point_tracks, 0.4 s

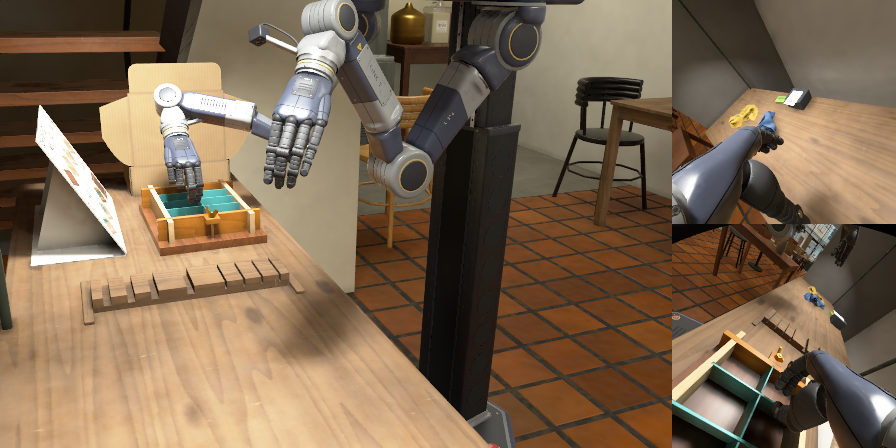R -334 -67 1547, 3 96 28, 40 25 -88, 14, tips 15 32 124, 24 61 125, 6 61 125, -10 40 66, -22 39 59. L -79 -87 991, -17 91 37, 17 -35 92, 96, tips 15 12 123, 21 -106 124, 4 -106 125, -13 -107 122, -28 -104 102. Base. Camera 1328, 3 -94 -34
0: (186.9, 143.2, 1.513)
1: (190.2, 192.8, 1.562)
2: (193.3, 195.8, 1.532)
3: (0.015, 0.032, 0.124)
4: (0.024, 0.061, 0.125)
5: (0.006, 0.061, 0.125)
6: (-0.010, 0.040, 0.066)
7: (-0.022, 0.039, 0.059)
10: (293.9, 85.7, 0.946)
11: (290.9, 155.3, 1.045)
12: (271.8, 176.0, 0.938)
13: (0.015, 0.012, 0.123)
14: (0.021, -0.106, 0.124)
15: (0.004, -0.106, 0.125)
16: (-0.013, -0.107, 0.122)
17: (-0.028, -0.104, 0.102)
base: (0.000, 0.000, 0.000)

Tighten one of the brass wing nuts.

0: (187.1, 142.5, 1.513)
1: (190.2, 191.7, 1.566)
2: (194.1, 195.5, 1.528)
3: (0.015, 0.022, 0.126)
4: (0.023, 0.074, 0.128)
5: (0.005, 0.054, 0.119)
7: (-0.021, 0.039, 0.059)
10: (294.0, 85.8, 0.946)
11: (290.9, 155.4, 1.045)
12: (271.8, 176.0, 0.938)
